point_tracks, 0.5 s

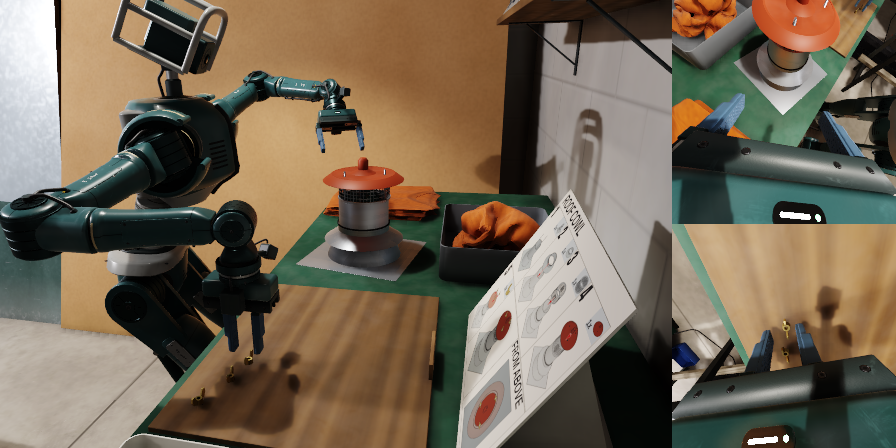R -148 197 806, 2 95 32, 98 5 -20, 32. L 19 -224 1417, 16 88 -44, -98 9 -18, 104. Base. Camera 1311, -3 -94 -33
0: (239.0, 276.2, 0.768)
1: (230.1, 341.3, 0.811)
2: (260.0, 344.4, 0.801)
10: (334.9, 113.1, 1.470)
11: (320.4, 146.9, 1.406)
12: (362.3, 144.5, 1.429)
base: (0.000, 0.000, 0.000)

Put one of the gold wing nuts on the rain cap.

0: (241.6, 282.6, 0.770)
1: (235.8, 346.9, 0.814)
2: (259.3, 350.3, 0.803)
